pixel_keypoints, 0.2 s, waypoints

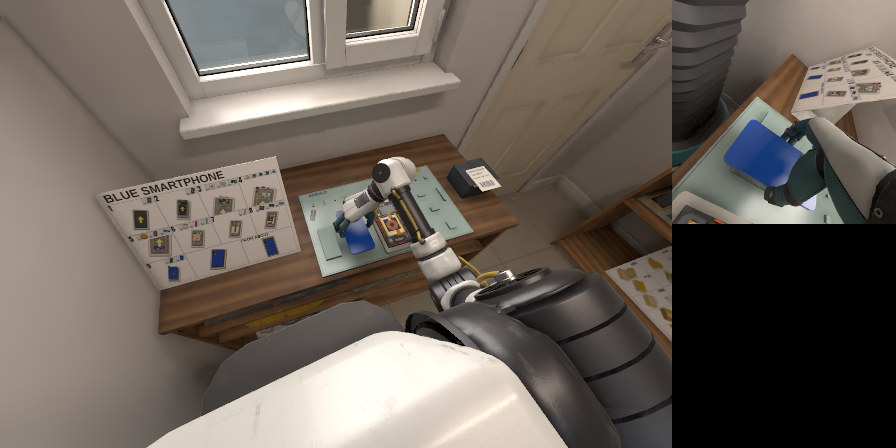R 59 14 753, -1 53 85, -95 26 -17, 72, tips 15 4 125, 24 91 125, 6 91 125, -10 43 56, -22 41 51. Base. Camera 708, 0 -53 -85

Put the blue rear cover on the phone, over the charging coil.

R553459524556488518534498523t500511500i499496501m500495499r500500500l501500501 B500500500
